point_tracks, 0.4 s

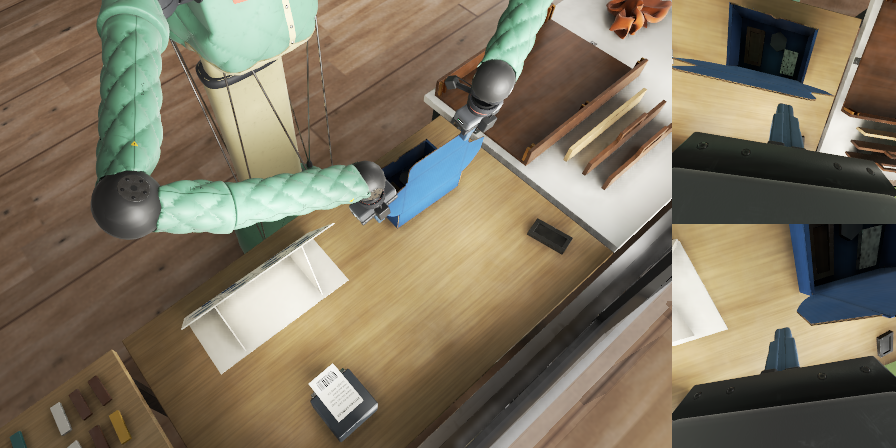R 111 -18 1331, 22 37 90, 77 -63 7, 0. L 321 -222 1279, -5 38 92, 80 -54 27, 0. Base. Camera 1333, -5 -50 -87
0: (370.8, 196.4, 1.223)
1: (375.2, 218.3, 1.331)
2: (381.1, 213.4, 1.332)
10: (479.5, 104.9, 1.168)
11: (467.4, 131.4, 1.282)
12: (461.5, 135.4, 1.277)
base: (0.000, 0.000, 0.000)

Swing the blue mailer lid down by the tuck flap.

0: (371.0, 197.1, 1.225)
1: (375.3, 218.9, 1.332)
2: (381.3, 214.0, 1.334)
10: (480.0, 105.2, 1.169)
11: (467.8, 131.7, 1.282)
12: (461.9, 135.7, 1.277)
